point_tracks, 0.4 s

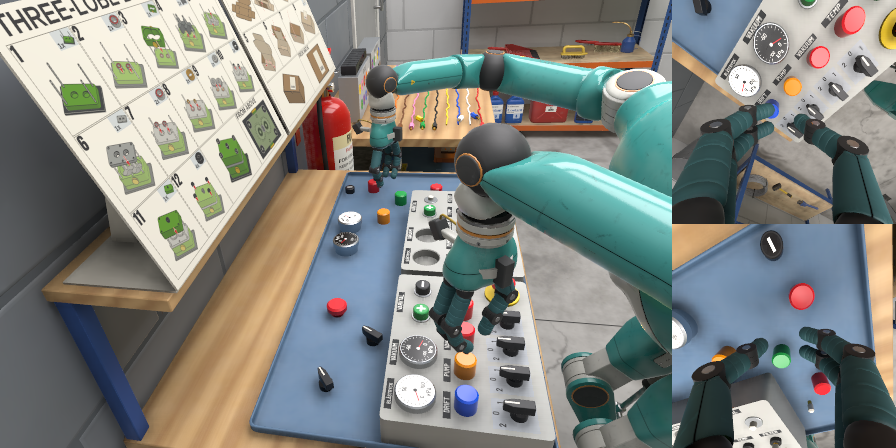R 121 -118 1182, 8 84 53, 52 -49 70, 34, tips 0 -26 145, 12 25 147, -12 25 147. L 171 133 596, 7 84 54, 89 -30 34, 21, tips 0 20 145, 12 -18 147, -12 -19 147. Base. Camera 1435, -8 -84 -54
0: (382.5, 129.6, 1.118)
1: (379.0, 180.1, 1.163)
2: (388.7, 170.9, 1.201)
3: (0.000, -0.026, 0.145)
4: (0.012, 0.025, 0.147)
5: (-0.012, 0.025, 0.147)
10: (480.8, 252.4, 0.531)
11: (485.0, 323.6, 0.603)
12: (459.0, 336.0, 0.589)
13: (0.000, 0.020, 0.145)
14: (0.012, -0.018, 0.147)
15: (-0.012, -0.019, 0.147)
base: (0.000, 0.000, 0.000)

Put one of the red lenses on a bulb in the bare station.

0: (370.3, 127.1, 1.159)
1: (367.1, 175.9, 1.204)
2: (376.9, 167.1, 1.242)
10: (480.9, 252.3, 0.531)
11: (485.1, 323.6, 0.603)
12: (459.1, 336.0, 0.589)
13: (0.000, 0.019, 0.146)
14: (0.012, -0.019, 0.147)
15: (-0.012, -0.018, 0.147)
